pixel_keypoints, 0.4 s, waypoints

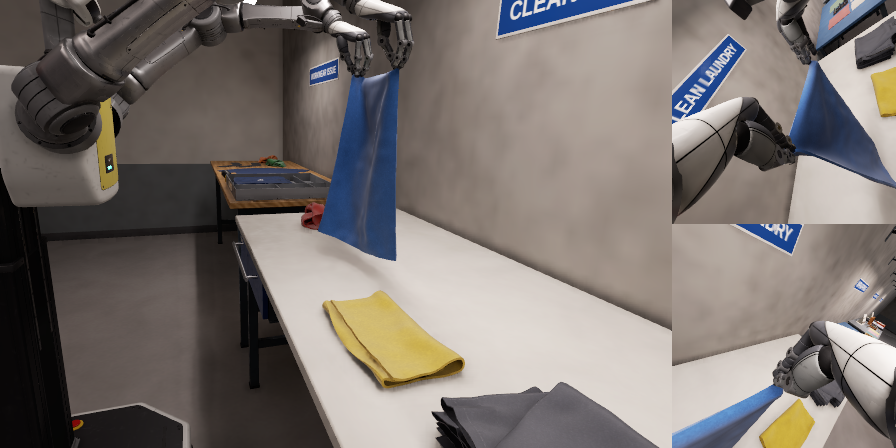R 144 -369 925, 22 92 32, 80 2 -60, 0, tips 17 41 134, 23 50 134, 9 53 136, -11 51 131. L 62 -429 1148, 21 92 32, -80 -2 60, 0, tips 17 -39 136, 24 -51 135, 5 -54 135, -11 -52 131. Base. Camera 1227, 3 -97 -24

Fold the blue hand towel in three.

R553171500t503528487i496486493m497489494r500500499 L512205500517274502525271498t505465484i496514493m500508496r500499500
